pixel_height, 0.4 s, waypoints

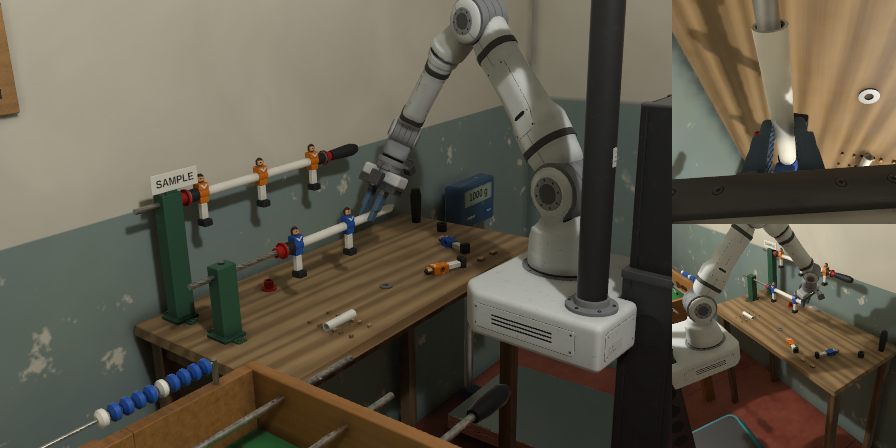R 51 545 1789, -45 88 -15, 72 26 -64, 19. Base. Camera 692, -2 30 95, 100 5 0

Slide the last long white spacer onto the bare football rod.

R367214146500500500513 B500500500
